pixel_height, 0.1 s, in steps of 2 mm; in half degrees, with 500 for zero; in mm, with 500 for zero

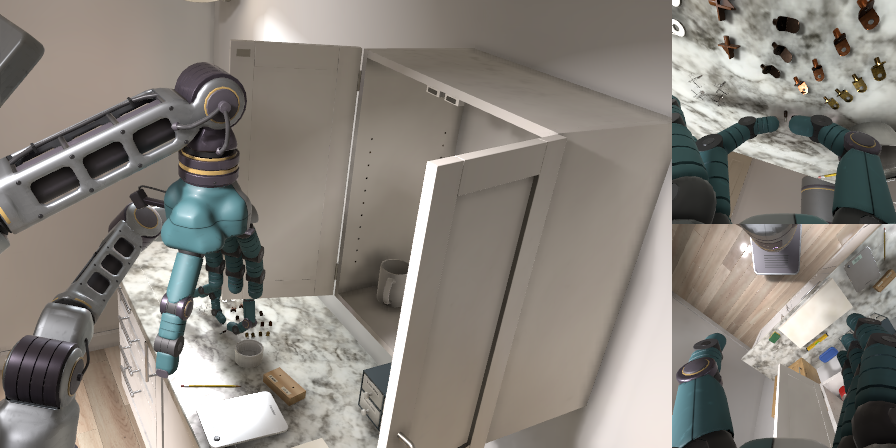R -143 595 864, 0 100 0, 28 0 96, 202, tips 0 -119 232, 37 116 235, 0 116 235, -37 116 235. L -233 1286 1814, -26 96 -10, 76 14 -63, 14, tips 0 23 208, 37 -164 207, 0 -20 210, -37 -164 207. Camera 1311, 5 43 90, 99 -10 0

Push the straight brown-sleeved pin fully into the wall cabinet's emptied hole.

R204314358500500500500 L225329005501499499501t500501500i500500500m500500500r500500500
